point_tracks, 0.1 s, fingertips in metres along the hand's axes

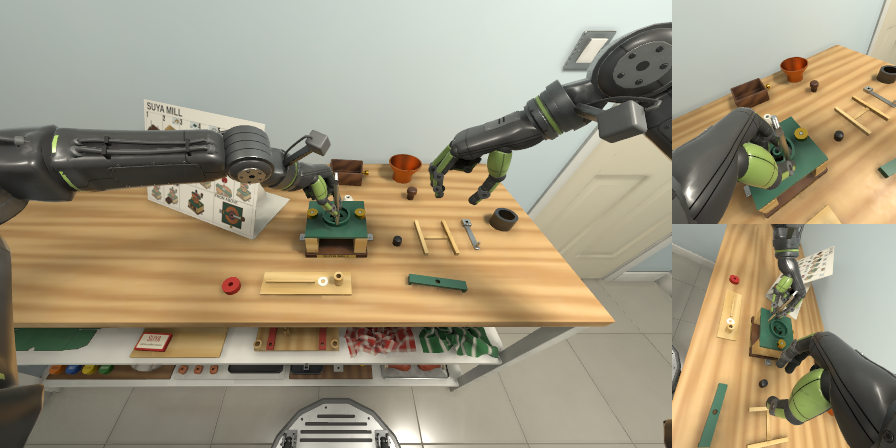R 212 -54 408, -1 70 72, -90 -32 30, 40, tips 15 19 124, 24 74 125, 7 75 125, -10 41 66, -21 39 59. L 0 -35 510, 45 71 55, -25 69 -68, 0, tips 15 -37 124, 17 -57 125, 7 -45 63, -10 -42 56, -22 -42 51. Base. Head 0 46. Camera 498, 0 -70 -72
0: (489.9, 122.6, 0.322)
1: (475.3, 196.7, 0.399)
2: (438.9, 187.1, 0.417)
3 thumb: (0.015, 0.019, 0.124)
4 index: (0.024, 0.074, 0.125)
5 middle: (0.007, 0.075, 0.125)
6 ring: (-0.010, 0.041, 0.066)
7 little: (-0.021, 0.039, 0.059)
10: (306.6, 159.6, 0.444)
11: (333.8, 209.7, 0.503)
12: (336.1, 203.9, 0.517)
13 thumb: (0.015, -0.037, 0.124)
14 index: (0.017, -0.057, 0.125)
15 middle: (0.007, -0.045, 0.063)
16 ring: (-0.010, -0.042, 0.056)
17 little: (-0.022, -0.042, 0.051)
base: (0.000, 0.000, 0.000)
head: (0.001, 0.798)

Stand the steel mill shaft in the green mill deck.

0: (490.2, 122.6, 0.322)
1: (475.3, 196.7, 0.399)
2: (439.1, 187.2, 0.417)
3 thumb: (0.015, 0.020, 0.124)
4 index: (0.024, 0.075, 0.125)
6 ring: (-0.010, 0.041, 0.065)
7 little: (-0.022, 0.040, 0.059)
10: (306.8, 142.6, 0.458)
11: (333.3, 193.3, 0.517)
12: (335.5, 187.9, 0.531)
13 thumb: (0.017, -0.049, 0.121)
14 index: (0.018, -0.045, 0.121)
16 ring: (-0.010, -0.043, 0.056)
17 little: (-0.021, -0.041, 0.051)
head: (0.002, 0.798)
